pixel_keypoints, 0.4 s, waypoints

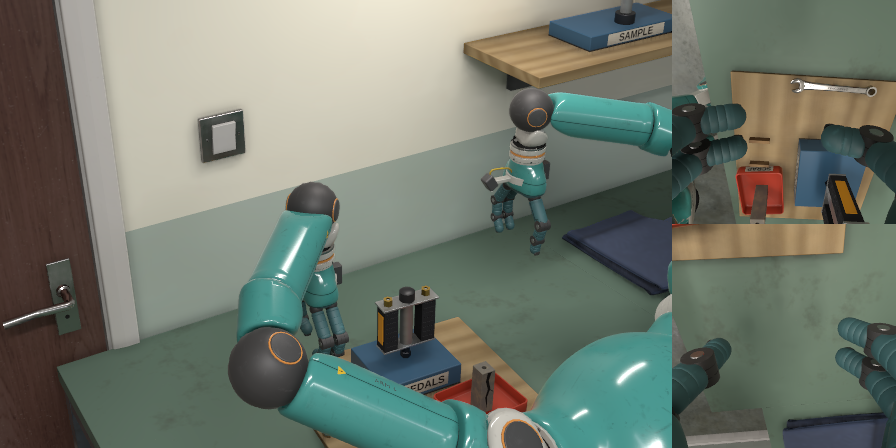R 323 18 1731, 1 88 48, -44 -43 79, 74, tips 0 -46 145, 12 45 146, -12 45 146. L -30 182 1478, 1 88 48, -44 -43 79, 46, tips 0 32 129, 12 -31 131, -12 -31 131. Base. Camera 1962, -1 -87 -49

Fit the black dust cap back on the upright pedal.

R689421502701531500668495503t500500500i500501500m500500500 L477578500t500500501i500500500m500500500 B500500500
